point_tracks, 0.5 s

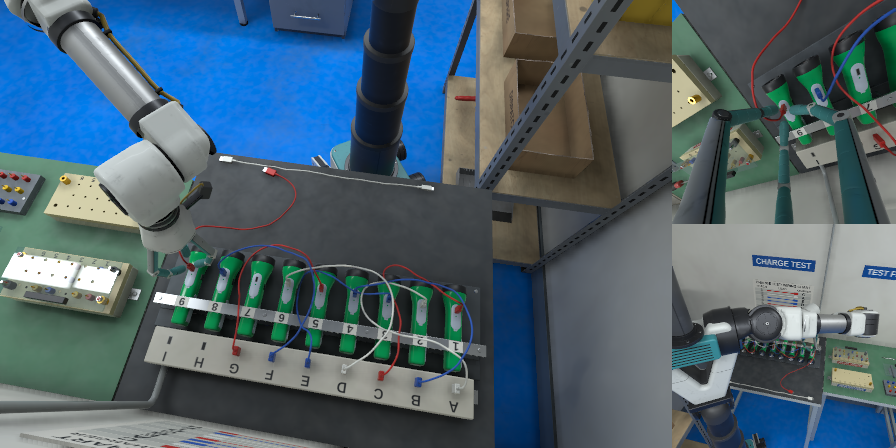R -283 72 737, -13 42 90, 37 86 -35, 20, tips 0 -17 200, 14 8 200, -14 8 200. Base. Camera 1594, 0 -42 -91
0: (172.0, 235.7, 0.629)
1: (185.0, 251.2, 0.744)
2: (189.9, 269.8, 0.730)
3: (0.000, -0.017, 0.200)
4: (0.014, 0.008, 0.200)
5: (-0.014, 0.008, 0.200)
base: (0.000, 0.000, 0.000)

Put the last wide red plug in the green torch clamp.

0: (183.7, 181.9, 0.610)
1: (194.9, 218.0, 0.716)
2: (202.1, 235.8, 0.694)
3: (0.000, -0.019, 0.200)
4: (0.016, 0.009, 0.200)
5: (-0.016, 0.009, 0.200)
